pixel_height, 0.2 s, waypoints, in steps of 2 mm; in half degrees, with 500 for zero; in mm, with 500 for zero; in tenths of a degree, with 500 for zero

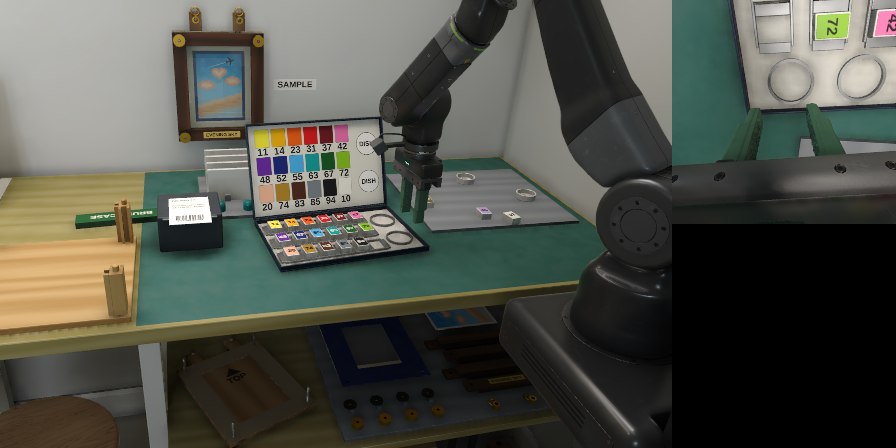R 180 512 1098, 0 100 0, -39 0 92, 43. Base. Camera 1382, 2 45 89, 100 -5 0

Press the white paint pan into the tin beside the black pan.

R436207435500504499500 B500500500
